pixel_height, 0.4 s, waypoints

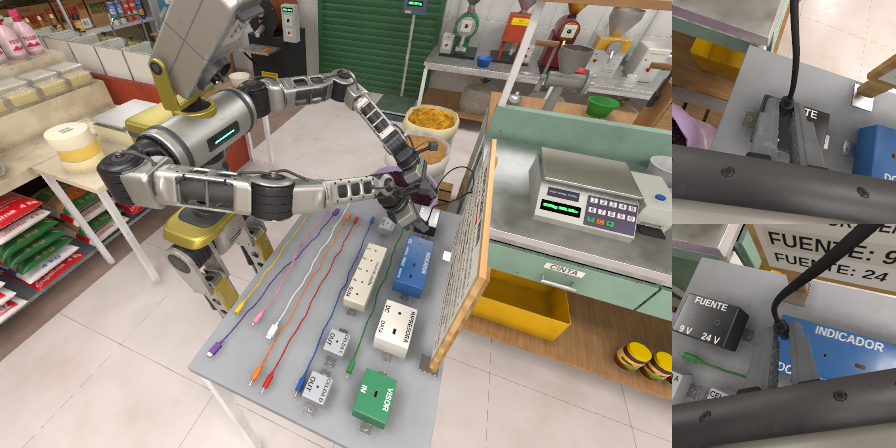R 258 615 647, 69 72 8, 11 1 -99, 12. L 325 620 812, 66 72 -20, -29 0 -96, 11. Base. Camera 747, 1 69 73, 100 -1 0

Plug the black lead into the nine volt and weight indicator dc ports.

R419234092499500500488 L429201084500500500489
